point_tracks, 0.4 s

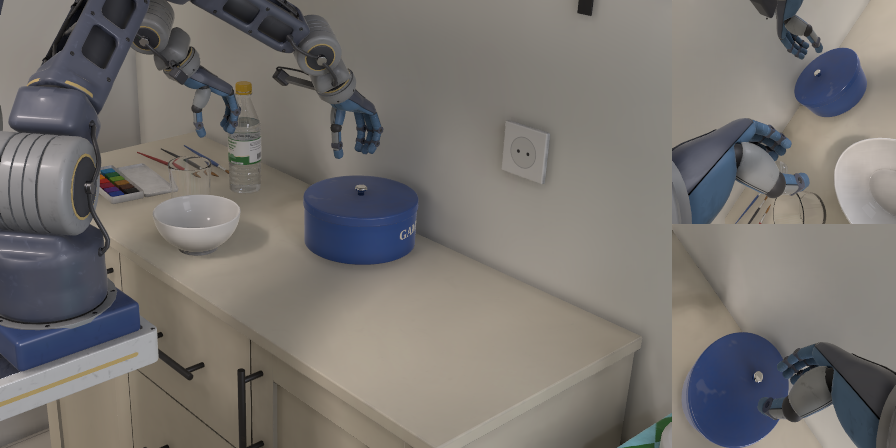R 24 -127 1724, -3 94 34, 68 -23 70, 40, tips 13 13 105, 18 66 105, 3 66 105, -11 65 102. L -207 -165 1768, -2 92 40, -85 19 -48, 38, tips 12 -14 104, 18 -64 105, 3 -64 106, -10 -65 102. Camera 757, 2 -92 -40
0: (351.6, 77.2, 1.684)
1: (337.0, 150.9, 1.704)
2: (361.0, 144.5, 1.745)
3: (0.013, 0.013, 0.105)
4: (0.018, 0.066, 0.105)
5: (0.003, 0.066, 0.105)
6: (-0.011, 0.065, 0.102)
10: (213.1, 59.3, 1.720)
11: (199.6, 130.0, 1.754)
12: (230.0, 125.1, 1.782)
13: (0.012, -0.014, 0.104)
14: (0.018, -0.064, 0.105)
15: (0.003, -0.064, 0.106)
16: (-0.010, -0.065, 0.102)

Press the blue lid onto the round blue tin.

0: (326.7, 68.0, 1.618)
1: (311.7, 144.8, 1.638)
2: (337.1, 138.4, 1.680)
6: (-0.011, 0.066, 0.102)
10: (213.1, 59.3, 1.720)
11: (199.6, 130.0, 1.754)
12: (230.1, 125.0, 1.782)
13: (0.012, -0.013, 0.105)
14: (0.017, -0.064, 0.105)
